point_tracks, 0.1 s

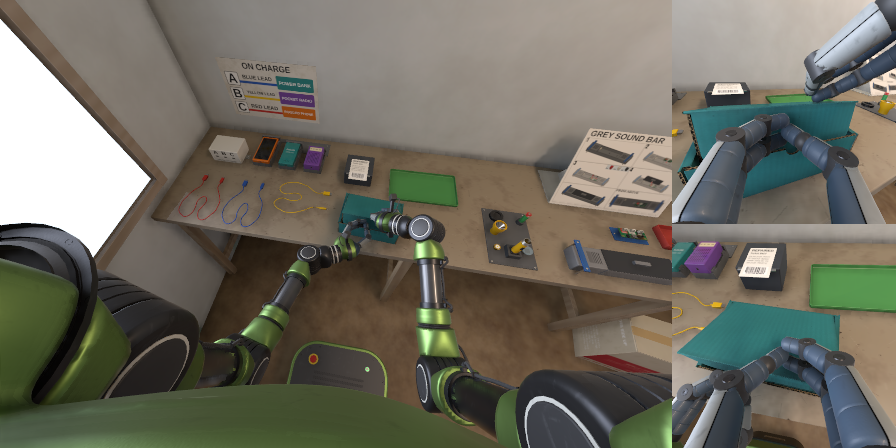R 161 -36 875, -3 -25 97, 100 -3 2, 0, tips 0 -4 144, 12 6 146, -12 4 146. L 100 3 897, 57 -66 50, 82 49 -29, 0, tips 0 6 143, 12 -3 145, -12 -3 145. Base. Camera 874, 0 -52 -86
0: (389.6, 221.0, 0.758)
1: (378.5, 212.8, 0.874)
2: (384.2, 212.6, 0.875)
3: (0.000, -0.004, 0.144)
4: (0.012, 0.006, 0.146)
5: (-0.012, 0.004, 0.146)
10: (344.4, 247.7, 0.837)
11: (365.3, 225.3, 0.894)
12: (360.5, 222.5, 0.900)
13: (0.000, 0.006, 0.143)
14: (0.012, -0.003, 0.145)
15: (-0.012, -0.003, 0.145)
base: (0.000, 0.000, 0.000)

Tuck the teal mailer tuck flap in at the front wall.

0: (388.9, 223.5, 0.764)
1: (378.0, 215.2, 0.880)
2: (383.6, 215.0, 0.881)
3: (0.000, -0.003, 0.144)
4: (0.012, 0.005, 0.146)
5: (-0.012, 0.003, 0.146)
10: (343.5, 252.1, 0.827)
11: (364.6, 229.3, 0.885)
12: (359.7, 226.5, 0.891)
13: (0.000, 0.005, 0.143)
14: (0.012, -0.005, 0.146)
15: (-0.012, -0.003, 0.146)
